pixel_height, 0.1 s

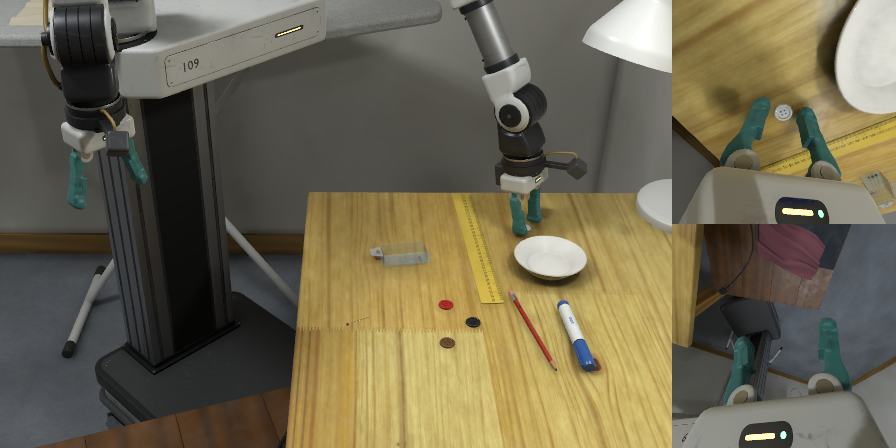R -286 564 969, 0 100 0, -72 0 -69, 72. L 304 796 1248, 13 99 -11, -64 0 -77, 31. Camera 814, 0 54 84, 100 1 0

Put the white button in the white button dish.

R107185251 L525222013500500500500
